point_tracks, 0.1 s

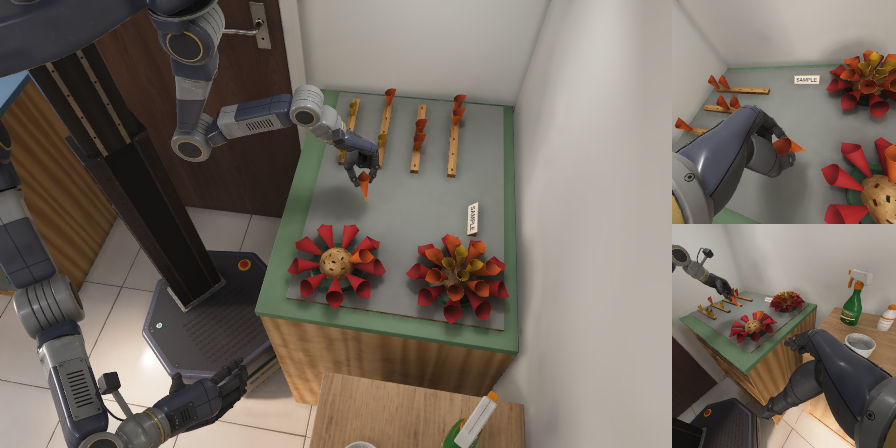R -234 270 909, -1 -17 99, 98 -21 -3, 96, tips 15 -12 123, 21 106 124, 4 106 125, -13 107 122, -28 104 102. L 66 -106 1190, 8 82 57, -92 28 -27, 8, tips 15 -31 124, 15 -62 125, 7 -45 63, -10 -43 56, -22 -42 50. Base. Camera 1066, -5 -56 -83
0: (188.7, 405.2, 0.791)
1: (176.5, 376.7, 0.911)
2: (238.0, 364.0, 0.908)
3: (0.015, -0.012, 0.123)
4: (0.021, 0.106, 0.124)
5: (0.004, 0.106, 0.125)
6: (-0.013, 0.107, 0.122)
7: (-0.028, 0.104, 0.102)
10: (359.6, 132.8, 1.122)
11: (357.1, 180.5, 1.187)
12: (367.6, 177.4, 1.194)
13: (0.015, -0.031, 0.124)
14: (0.015, -0.062, 0.125)
15: (0.007, -0.045, 0.063)
16: (-0.010, -0.043, 0.056)
17: (-0.022, -0.042, 0.050)
base: (0.000, 0.000, 0.000)

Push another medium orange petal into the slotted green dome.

0: (188.6, 405.2, 0.791)
1: (176.5, 376.7, 0.911)
2: (237.9, 363.9, 0.908)
10: (349.8, 138.7, 1.118)
11: (351.1, 187.0, 1.177)
12: (358.1, 184.3, 1.185)
13: (0.016, -0.039, 0.122)
14: (0.016, -0.055, 0.123)
16: (-0.010, -0.044, 0.055)
